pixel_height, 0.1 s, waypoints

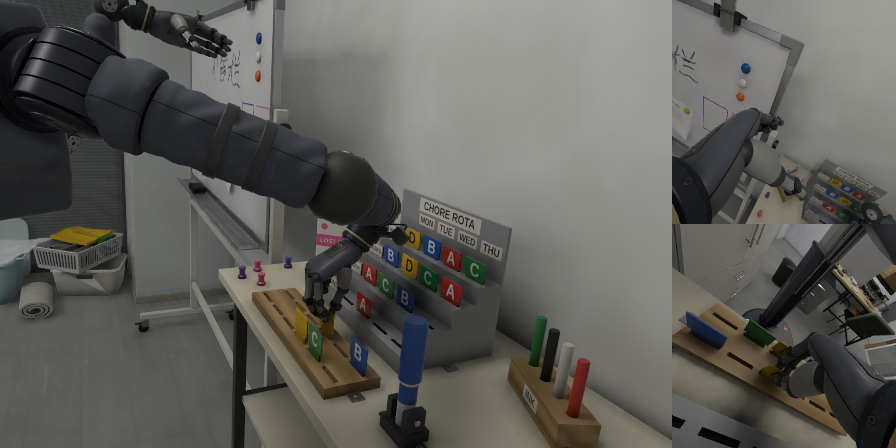R 11 406 872, 0 100 0, -91 0 -42, 0, tips 15 40 124, 24 53 125, 6 53 125, -10 40 65, -21 39 58. L -285 -71 1223, 83 49 -27, -38 15 -91, 96, tips 15 12 123, 21 -106 124, 4 -106 125, -13 -107 122, -28 -104 102. Base. Camera 468, 2 26 97, 100 -7 0

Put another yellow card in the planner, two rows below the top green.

R326307072500500500500t501510496i499495498m500495498r500500499l501500498 L211044539 B501500500
